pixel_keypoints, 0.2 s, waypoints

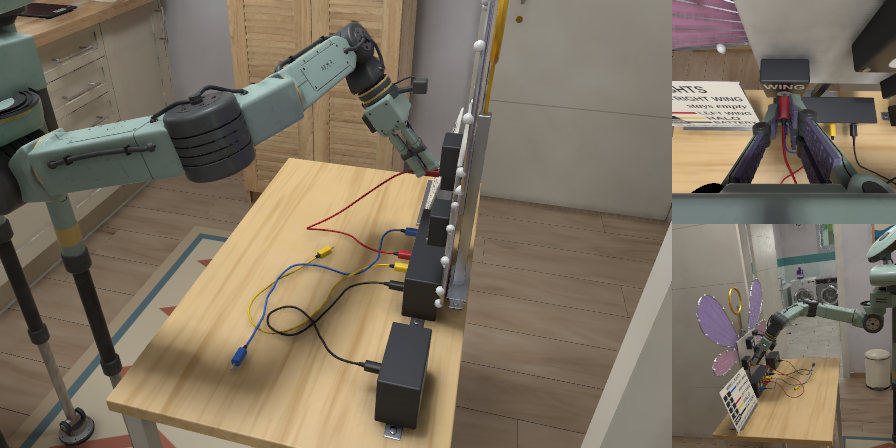R 164 -115 1037, 59 75 31, -26 53 -81, 13. Base. Camera 675, 1 -83 -55

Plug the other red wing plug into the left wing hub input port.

R553330500592403493591411503 B500500500
